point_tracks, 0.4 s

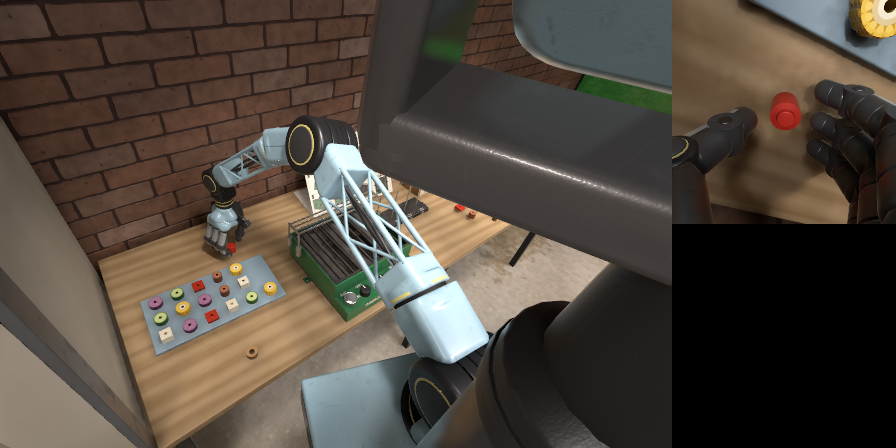R -377 65 1214, -10 74 66, -56 51 -65, 47, tips 0 -37 176, 30 34 178, 0 34 178, -30 34 178. Base. Camera 947, 9 -73 -68
0: (225.7, 216.0, 1.134)
1: (236.7, 236.2, 1.236)
2: (222.3, 246.6, 1.192)
3: (0.000, -0.037, 0.176)
4: (0.030, 0.034, 0.178)
5: (0.000, 0.034, 0.178)
6: (-0.030, 0.034, 0.178)
base: (0.000, 0.000, 0.000)

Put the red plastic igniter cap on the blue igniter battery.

0: (226.4, 220.1, 1.146)
1: (237.2, 239.8, 1.248)
2: (223.0, 250.2, 1.204)
